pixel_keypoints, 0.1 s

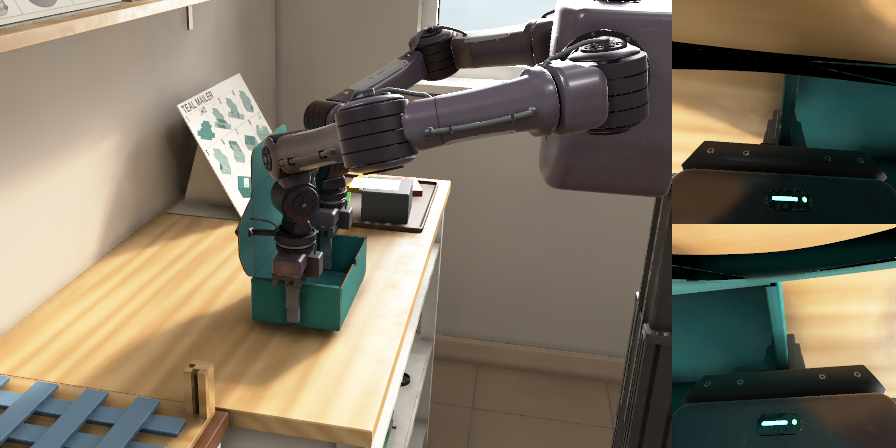R -18 73 1582, -3 93 36, 23 -35 91, 9. L -71 152 1372, -2 93 36, 22 -35 91, 9. Base. Camera 1534, 2 -93 -36

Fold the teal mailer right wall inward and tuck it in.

R491470499487558501491552498 L457536500459627499456636502 B500500500
